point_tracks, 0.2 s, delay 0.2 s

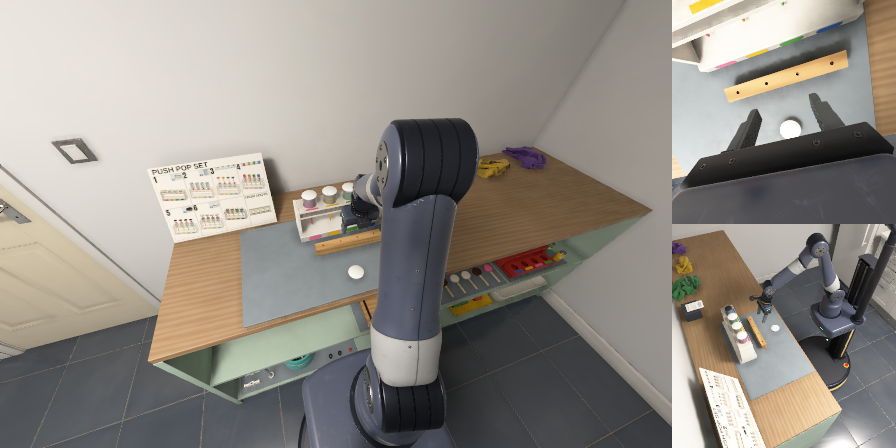R 66 14 805, -8 49 87, 96 -21 21, 71. Base. Head -17 46. Camera 743, 0 -70 -72
0: (359.9, 208.3, 0.700)
1: (341.5, 229.8, 0.795)
2: (366.0, 224.2, 0.814)
base: (0.000, 0.000, 0.000)
head: (-0.289, 0.797)

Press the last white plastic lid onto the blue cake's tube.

0: (361.8, 240.4, 0.700)
1: (343.2, 258.2, 0.795)
2: (367.6, 251.9, 0.814)
